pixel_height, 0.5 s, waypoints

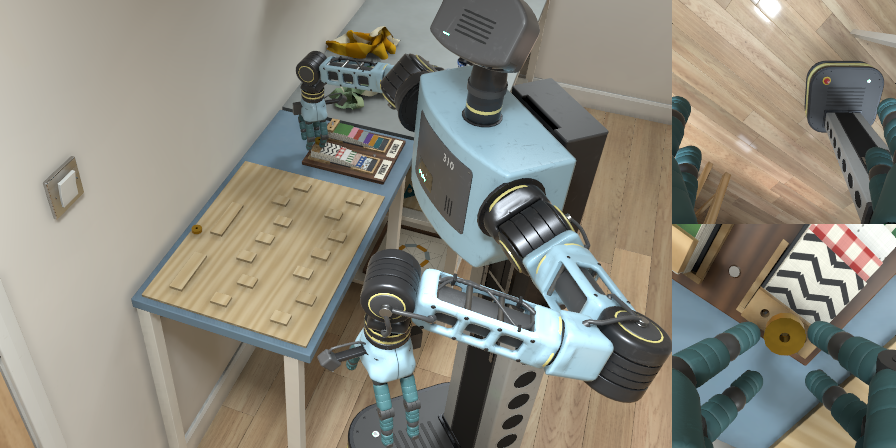R -42 1225 1694, 0 100 0, 29 0 -96, 29, tips 18 -22 131, 19 23 131, -19 23 131, -19 -23 131. L 77 892 633, 0 100 0, -35 0 94, 112, tips 19 66 131, 19 -66 131, -19 -66 131, -19 66 131. Base. Camera 1288, 1 67 74, 100 -2 0

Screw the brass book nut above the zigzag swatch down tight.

R313139064500467500495t500504500i500498500m500492501r500508501 L380394397500500500500 B500500500
